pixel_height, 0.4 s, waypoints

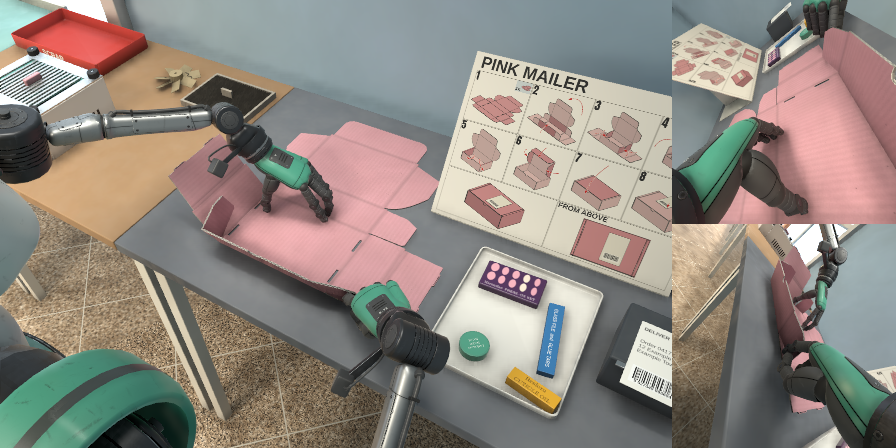R 27 775 514, 13 94 30, -50 -20 84, 0, tips 33 78 95, 30 109 121, 5 40 64, -10 38 59, -22 37 54. L -116 768 777, 2 100 0, -97 2 24, 96, tips 15 10 123, 21 -105 124, 4 -107 125, -13 -107 122, -28 -104 102. Base. Camera 783, -4 72 69, 100 5 0

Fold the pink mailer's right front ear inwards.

R379290030479482518500t500500500i499500500m500500500r500500500l500500500 L294213006499500502500t501497500i501499499m500499500r500500500l500500500
